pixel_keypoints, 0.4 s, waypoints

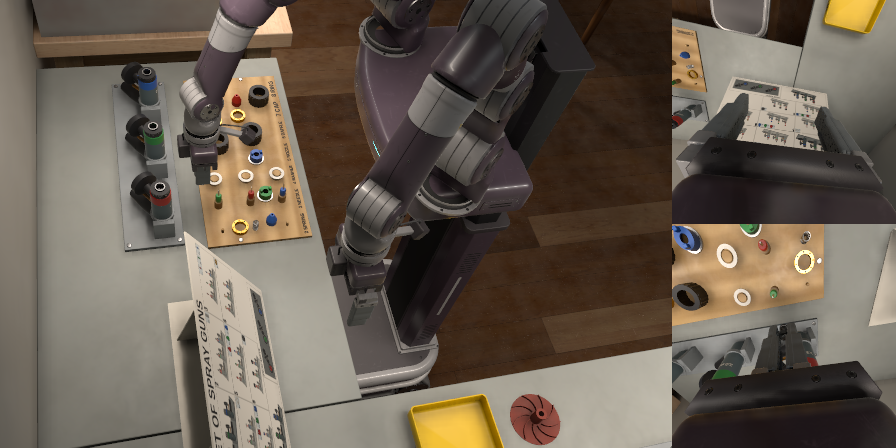R -276 -101 1452, -15 56 81, 23 82 -52, 12. L 21 102 1101, -15 55 82, 22 83 -52, 94. Base. Camera 1315, 15 -55 -82

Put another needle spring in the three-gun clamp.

R327286490329343490331357492 L526536500 B500500500
